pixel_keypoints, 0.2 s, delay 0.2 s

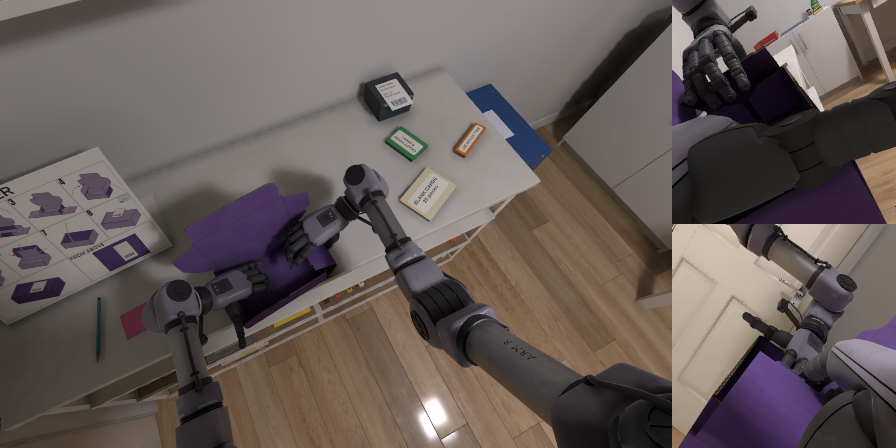R -60 75 821, -34 61 72, -77 26 -59, 86, tips 16 7 124, 26 108 123, 5 106 124, -16 105 121, -40 105 102. L -208 188 834, 24 35 91, -77 63 -4, 73, tips 120 3 40, 24 -84 124, 5 -84 121, -14 -83 119, -42 -112 96. Base. Camera 1662, 0 -42 -91

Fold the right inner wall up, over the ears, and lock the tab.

R490498493486536484458551488t500506500i500497501m500500500r500500500l500501499 L397599518407629512433597516t500500500i500501500m500500501r500501501l500498499 B500500500
